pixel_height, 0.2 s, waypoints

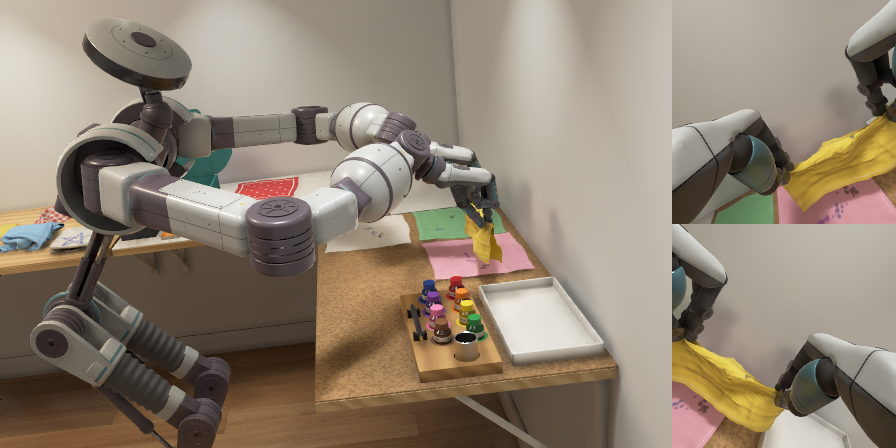R 276 580 1498, 27 96 0, 96 -27 3, 0, tips 22 47 154, 30 65 156, 8 55 79. L 273 583 1689, 26 97 0, -97 25 -5, 0, tips 17 -49 152, 30 -60 154, 6 -68 153. Base. Camera 759, -4 34 94, 99 13 0

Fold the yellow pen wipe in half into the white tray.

R499219179500500499501t502520493i499480492m500500500 L481195176500500498500t507485495i499511495m500503499 B499500500
